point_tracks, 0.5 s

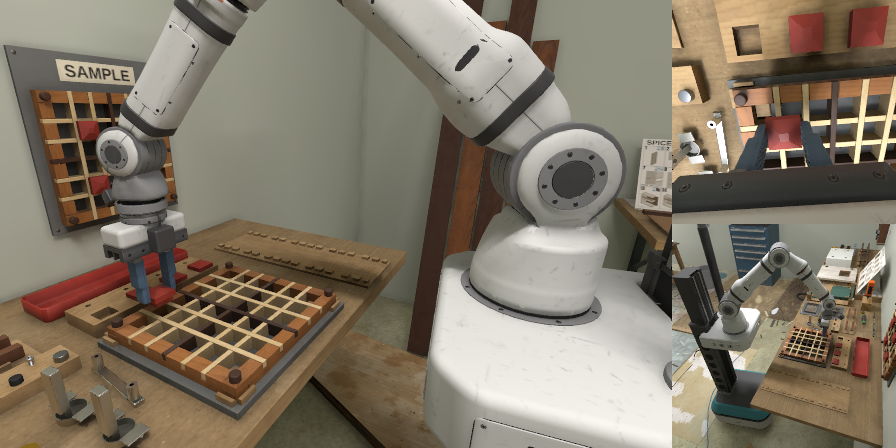R -295 107 575, -1 95 31, 46 -27 84, 37. Base. Camera 361, 1 -95 -31
0: (143.7, 218.5, 0.537)
1: (139.5, 295.9, 0.551)
2: (170.5, 280.9, 0.599)
base: (0.000, 0.000, 0.000)

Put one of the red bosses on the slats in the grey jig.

0: (165.5, 227.6, 0.536)
1: (170.9, 299.6, 0.565)
2: (181.4, 293.9, 0.582)
